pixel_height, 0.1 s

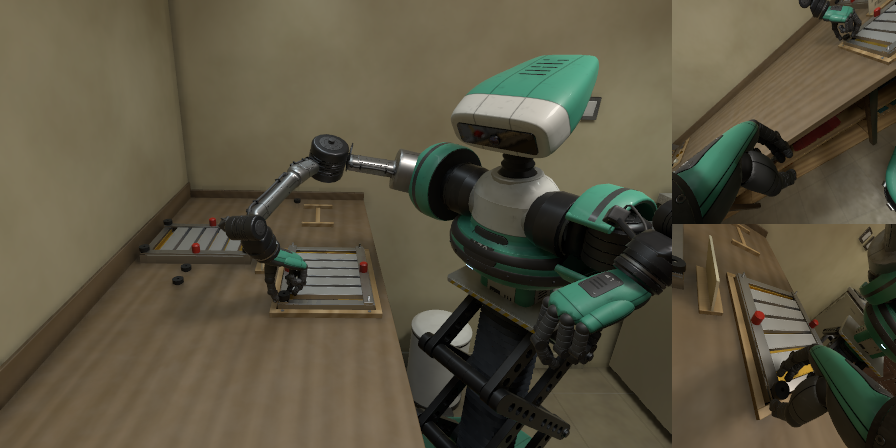R -106 525 857, 0 100 -1, 69 1 72, 33, tips 15 22 124, 24 71 125, 6 71 125, -10 40 66, -21 39 60. L 318 378 474, 1 100 1, 100 -1 5, 16, tips 15 -31 125, 23 -61 126, 7 -62 126, -10 -40 66, -21 -39 59. Base. Camera 573, 1 38 93, 100 -3 0

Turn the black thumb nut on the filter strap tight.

R283291048500503500491t500505500i499495500m500496500r500500499l501500499 L561354194500500500501t500500500m500500500r500500500l500500499 B500500500
